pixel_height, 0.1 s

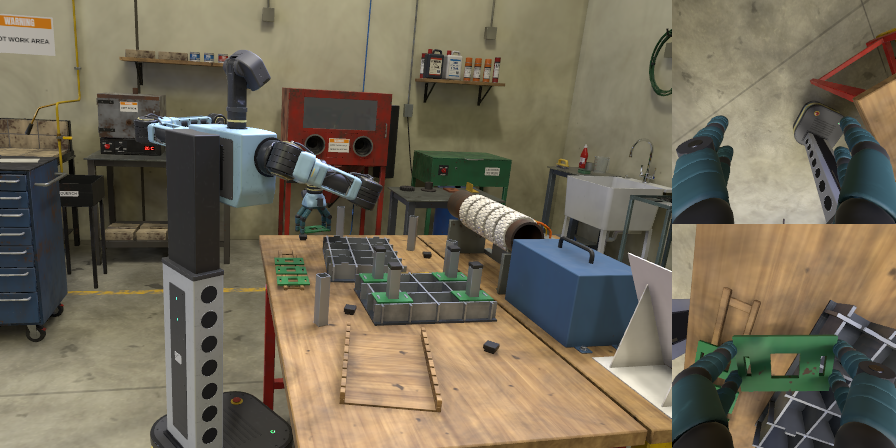R -57 509 1873, 0 100 0, 85 0 53, 95, tips 19 -54 131, 19 57 132, -19 57 132, -19 -55 132. L -490 387 2218, 0 100 0, 92 0 -40, 112, tips 19 66 131, 19 -66 131, -19 -66 131, -19 66 131. Base. Camera 619, 1 25 97, 100 -6 0

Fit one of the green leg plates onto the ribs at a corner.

R325226113499476499485t500535499i500448495m500447494r500551493 L215173232 B500500500
